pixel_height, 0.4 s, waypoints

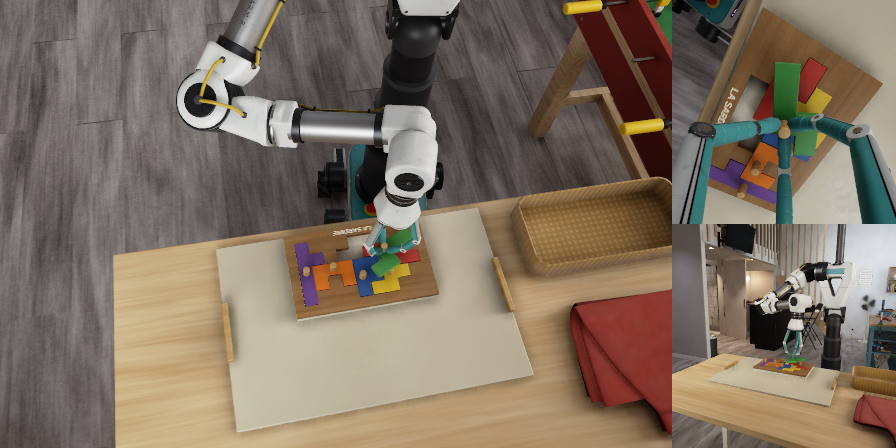R 128 1108 526, -5 100 -2, 18 -1 -98, 8, tips 0 -10 199, 9 6 199, -9 5 199. Base. Camera 1199, 3 89 46, 100 -3 0

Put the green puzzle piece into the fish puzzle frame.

R353231075501551500507t500518493i477485488m523486489 B500500500
